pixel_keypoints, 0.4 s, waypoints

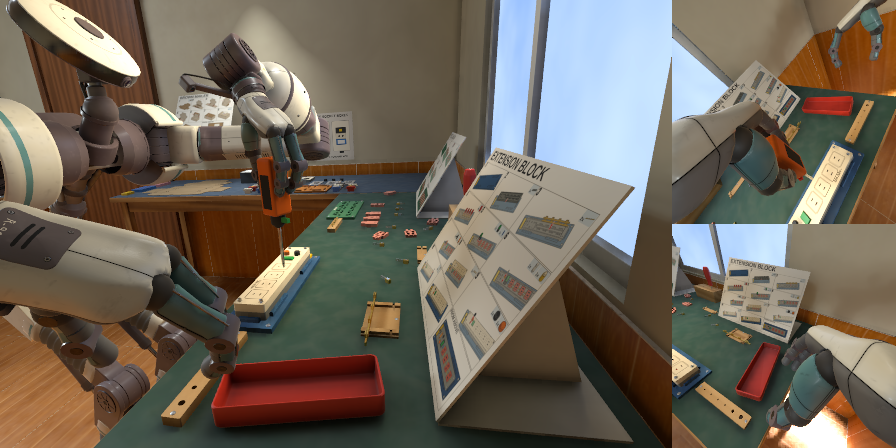R -156 108 299, 4 75 66, 100 -5 0, 79, tips 22 8 153, 30 108 155, 6 108 154. L -117 -74 641, 6 95 30, -74 -16 65, 36, tips 22 -29 153, 30 -85 154, 6 -86 154. Base. Camera 329, -6 -96 -28

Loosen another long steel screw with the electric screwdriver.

R250539500269686500375677500t500500500i500500500 L450339644449425627462427648t503469491i499519495m501511496 B500500500
